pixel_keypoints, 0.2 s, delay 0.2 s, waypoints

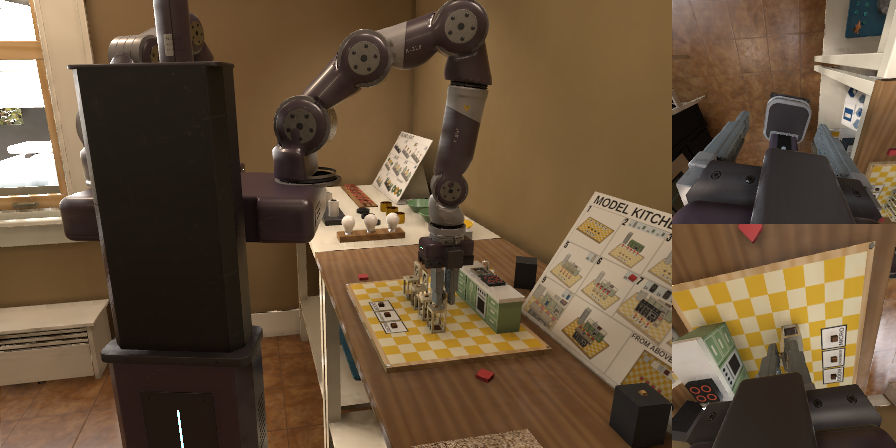R 214 146 953, 2 96 28, -98 7 -16, 16. L -305 -49 1370, 2 96 28, 100 1 -9, 94. Base. Camera 493, -2 -96 -28

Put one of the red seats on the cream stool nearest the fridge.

R609513497620597498592601494 L390411500413473500374473500 B501500500
